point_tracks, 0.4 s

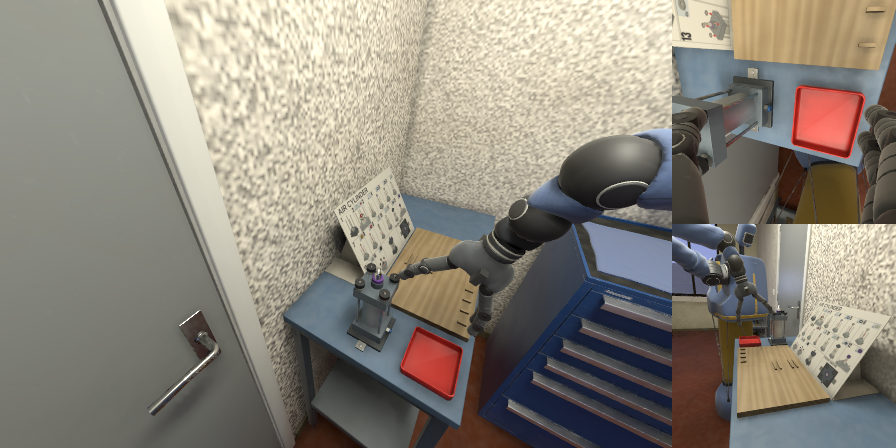R 237 168 552, -29 68 68, 79 57 -23, 152, tips 0 -91 177, 15 91 178, -15 91 178. Base. Camera 619, -1 -83 -55
0: (474.4, 267.6, 0.471)
1: (406.4, 273.3, 0.572)
2: (473.5, 321.5, 0.532)
3: (0.000, -0.091, 0.177)
4: (0.015, 0.091, 0.178)
5: (-0.015, 0.091, 0.178)
base: (0.000, 0.000, 0.000)

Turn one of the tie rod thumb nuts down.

0: (468.2, 273.6, 0.459)
1: (400.0, 278.8, 0.560)
2: (468.7, 328.1, 0.520)
3: (0.000, -0.090, 0.178)
